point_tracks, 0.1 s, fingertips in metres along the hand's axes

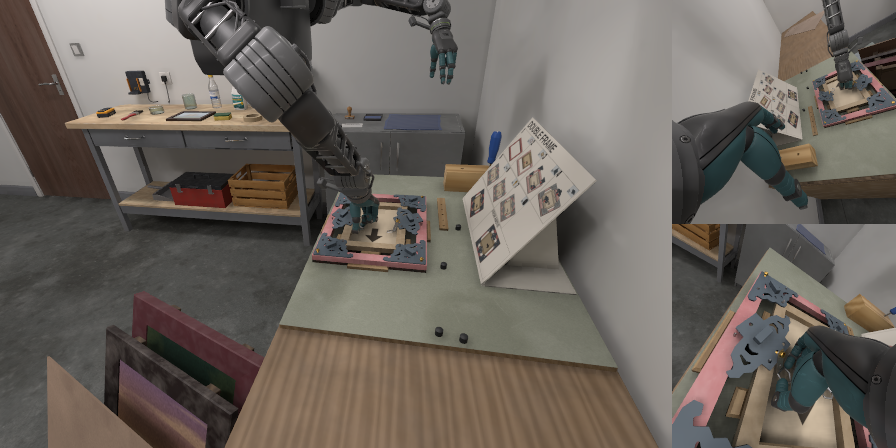R 71 19 992, 0 92 40, 44 -36 82, 9, tips 18 29 106, 18 64 108, 6 43 74, -10 40 66. L 335 -478 1143, 5 85 52, -14 -51 85, 96, tips 15 13 123, 24 -104 125, 7 -107 125, -10 -40 66. Base. Camera 1392, -5 -85 -52
0: (361.2, 189.0, 0.944)
1: (358.1, 231.6, 0.980)
2: (362.0, 227.7, 1.004)
3 thumb: (0.018, 0.029, 0.106)
4 index: (0.018, 0.064, 0.108)
5 middle: (0.006, 0.043, 0.074)
6 ring: (-0.010, 0.040, 0.066)
10: (442.0, 34.3, 1.081)
11: (431.3, 73.4, 1.193)
12: (445.1, 78.9, 1.094)
13 thumb: (0.015, 0.013, 0.123)
14 index: (0.024, -0.104, 0.125)
15 middle: (0.007, -0.107, 0.125)
16 ring: (-0.010, -0.040, 0.066)
base: (0.000, 0.000, 0.000)

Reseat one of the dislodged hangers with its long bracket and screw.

0: (361.1, 189.0, 0.944)
1: (358.2, 231.4, 0.981)
2: (361.9, 227.8, 1.003)
3 thumb: (0.018, 0.030, 0.106)
4 index: (0.018, 0.061, 0.108)
5 middle: (0.006, 0.044, 0.075)
6 ring: (-0.010, 0.040, 0.067)
10: (442.0, 34.3, 1.081)
11: (431.2, 73.4, 1.193)
12: (445.0, 78.9, 1.094)
14 index: (0.023, -0.106, 0.124)
16 ring: (-0.010, -0.041, 0.066)
